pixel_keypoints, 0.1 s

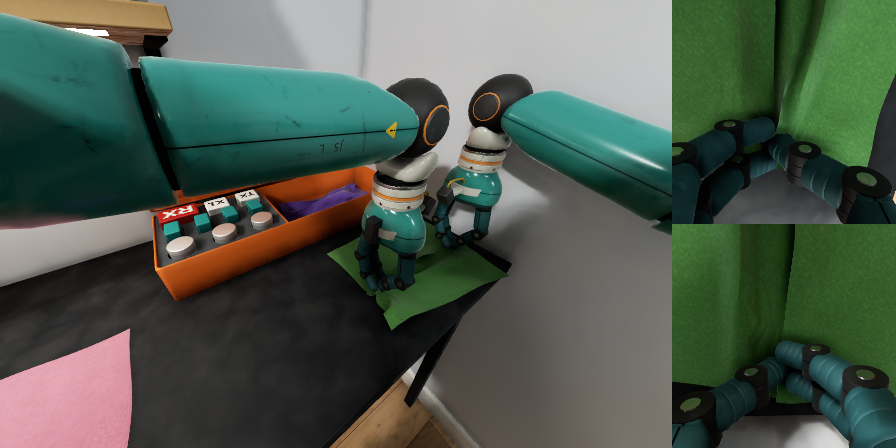R 229 30 439, 2 83 56, -59 -44 68, 0, tips 0 -7 146, 12 3 147, -12 8 147. L 74 94 351, 1 83 55, 57 45 -69, 0, tips 0 -1 143, 12 -14 145, -12 -11 146. Base. Head -15 35. Camera 296, 0 -82 -57

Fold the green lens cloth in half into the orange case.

R633437504620525503610518503t500504500i500498499m500500500 L555491508550593506541581506t500489493i500508498m500512495 B500500500
